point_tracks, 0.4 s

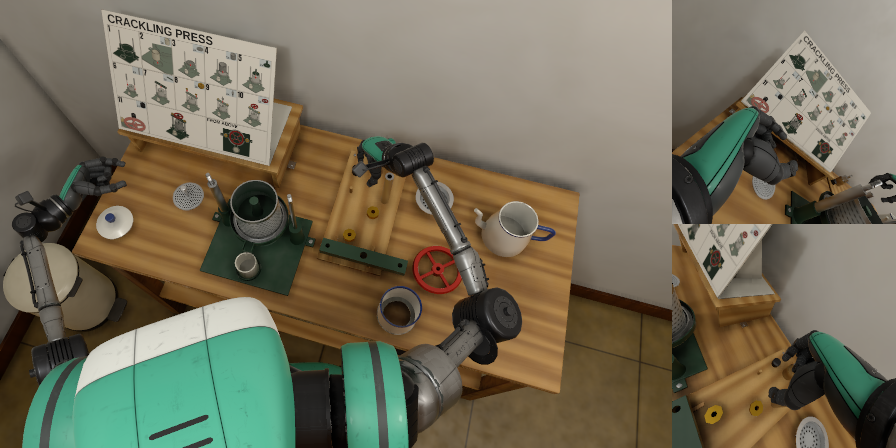R 71 -126 1162, -16 45 88, -33 -87 38, 30, tips 15 16 124, 15 79 125, 7 43 74, -10 40 66, -21 40 59. L -511 -118 1148, 96 -15 22, 23 89 -39, 24, tips 15 -20 124, 15 -73 126, 6 -44 74, -10 -40 66, -22 -39 59. Base. Camera 1202, 0 -40 -92
0: (376.8, 140.3, 1.056)
1: (368.5, 178.9, 1.152)
2: (361.1, 161.6, 1.171)
3: (0.015, 0.016, 0.124)
4: (0.015, 0.079, 0.125)
5: (0.007, 0.043, 0.074)
6: (-0.010, 0.040, 0.066)
7: (-0.021, 0.040, 0.059)
10: (63.3, 179.4, 1.122)
11: (119.1, 180.9, 1.140)
12: (118.1, 165.1, 1.157)
13: (0.015, -0.020, 0.124)
14: (0.015, -0.073, 0.126)
15: (0.006, -0.044, 0.074)
16: (-0.010, -0.040, 0.066)
17: (-0.022, -0.039, 0.059)
base: (0.000, 0.000, 0.000)

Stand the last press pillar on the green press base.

0: (406.1, 140.7, 1.069)
1: (394.7, 178.2, 1.167)
2: (388.7, 160.6, 1.186)
4: (0.015, 0.078, 0.125)
7: (-0.022, 0.040, 0.058)
13: (0.015, -0.019, 0.124)
14: (0.015, -0.072, 0.126)
17: (-0.022, -0.039, 0.060)
